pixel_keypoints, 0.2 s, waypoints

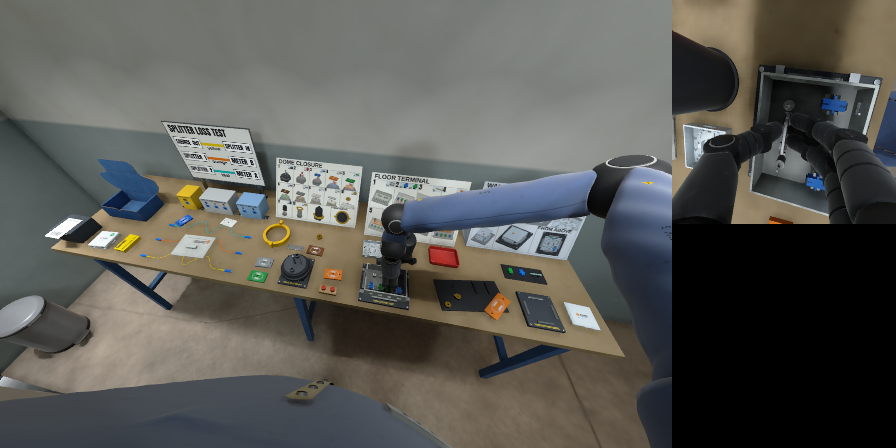R 211 205 900, 14 53 84, -11 85 -52, 6, tips 0 -13 177, 15 17 178, -15 14 178. Base. Camera 850, 0 -67 -74

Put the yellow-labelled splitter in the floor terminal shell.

R554555484552565489552579482t500498501i500501500m500500500
